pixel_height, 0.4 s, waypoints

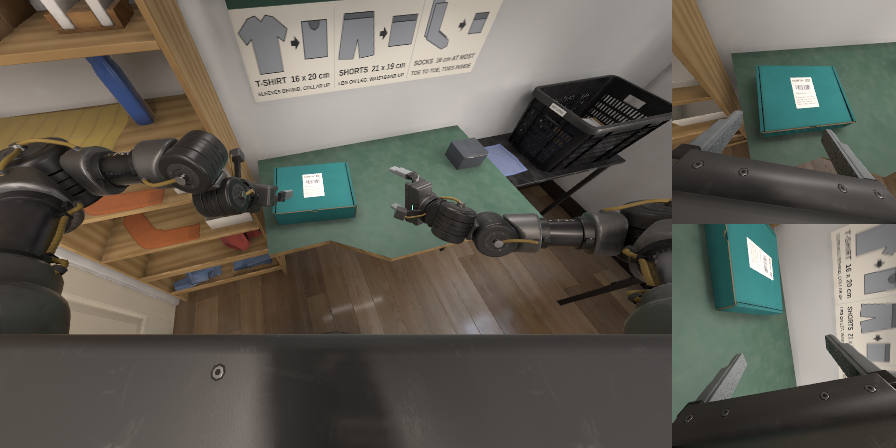R 173 497 439, -40 41 82, -18 -91 37, 110. L -188 478 417, 14 70 70, 98 0 -19, 110. Base. Head 0 57. Camera 714, 0 84 54, 100 0 0

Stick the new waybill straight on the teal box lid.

R394188216500501500500 L268189235500500500500 B500500501
